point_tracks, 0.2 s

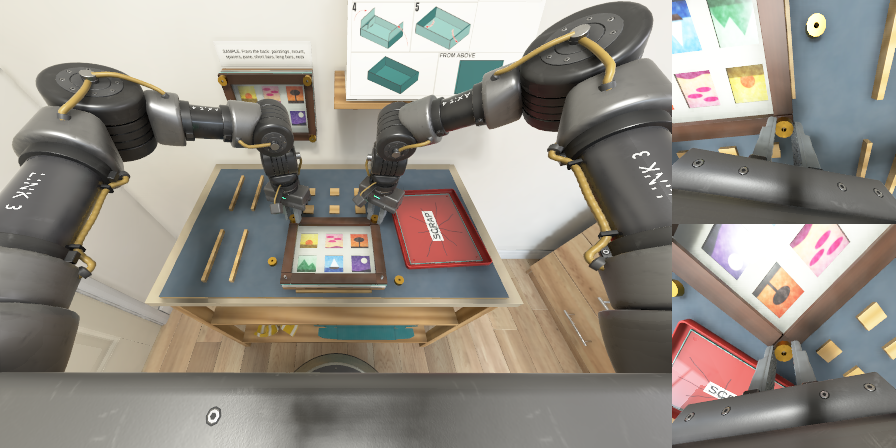R 117 -20 667, 0 61 80, -83 -45 34, 22. L -127 -21 667, 0 61 80, -94 -26 20, 22. Base. Head 0 53. Camera 595, 0 -61 -79
0: (381.0, 186.7, 0.571)
1: (380.7, 219.4, 0.660)
2: (368.1, 213.2, 0.674)
10: (285.2, 186.4, 0.572)
11: (285.9, 214.2, 0.671)
12: (298.8, 217.9, 0.663)
base: (0.000, 0.000, 0.000)
head: (0.001, 0.918)

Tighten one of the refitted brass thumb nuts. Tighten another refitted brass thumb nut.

0: (380.9, 186.7, 0.572)
1: (376.4, 218.5, 0.662)
2: (372.2, 214.1, 0.672)
10: (285.2, 186.4, 0.572)
11: (290.1, 214.2, 0.672)
12: (294.5, 217.8, 0.663)
